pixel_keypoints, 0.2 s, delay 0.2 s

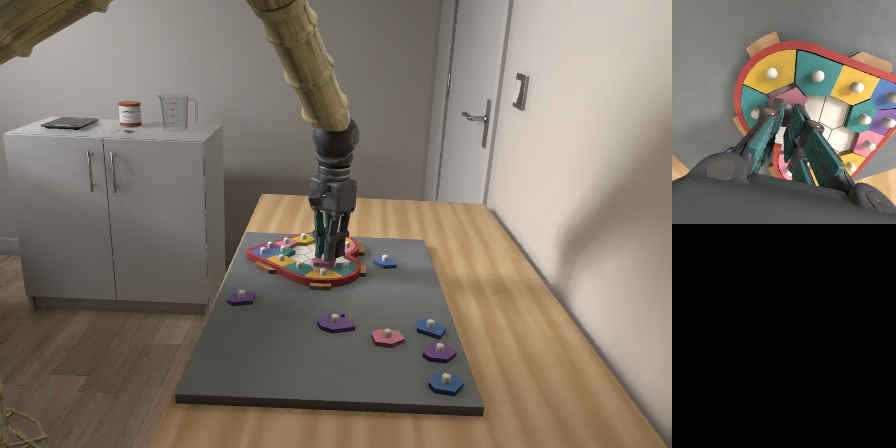R -11 50 1208, -5 94 33, -73 -26 63, 12. Base. Camera 1310, 4 -94 -33

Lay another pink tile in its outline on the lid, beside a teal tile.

R496455503497542506490538499 B500500500
